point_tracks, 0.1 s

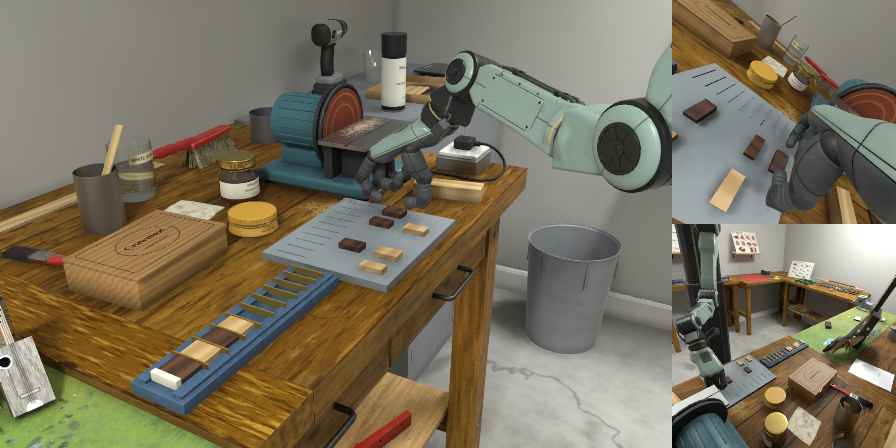R 103 -32 1125, 3 91 41, -86 -19 48, 25, tips 23 26 129, 22 87 130, 8 52 89, -13 49 79. Base. Camera 463, -2 -91 -41
0: (394.2, 138.9, 1.076)
1: (404.9, 207.2, 1.114)
2: (382.0, 202.8, 1.136)
3: (0.023, 0.026, 0.129)
4: (0.022, 0.087, 0.130)
5: (0.008, 0.052, 0.089)
6: (-0.013, 0.049, 0.079)
base: (0.000, 0.000, 0.000)

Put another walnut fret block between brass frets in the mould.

0: (394.9, 143.8, 1.078)
1: (405.3, 211.6, 1.117)
2: (382.4, 206.9, 1.139)
3: (0.023, 0.025, 0.129)
